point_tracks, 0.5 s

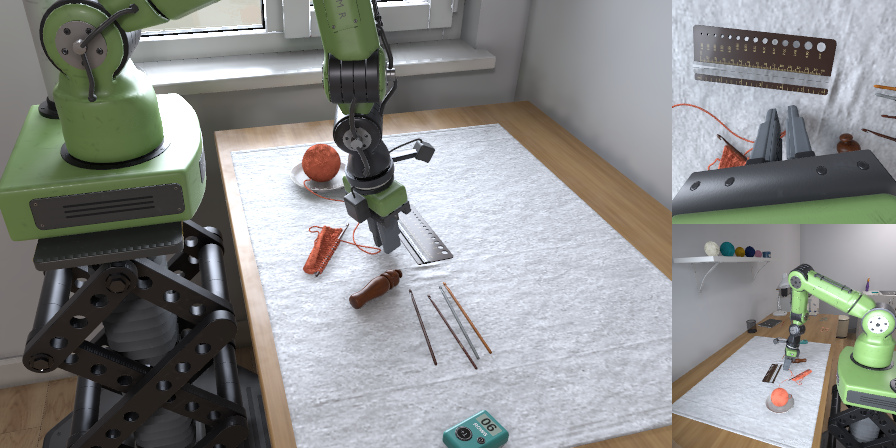R 80 25 968, 22 71 67, 57 46 -68, 12. Camera 584, 0 -83 -56
0: (371.8, 181.1, 0.888)
1: (379.5, 234.1, 0.979)
2: (392.3, 243.8, 0.957)

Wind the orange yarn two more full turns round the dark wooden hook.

0: (370.4, 169.8, 0.882)
1: (371.4, 219.9, 0.983)
2: (396.9, 237.1, 0.944)
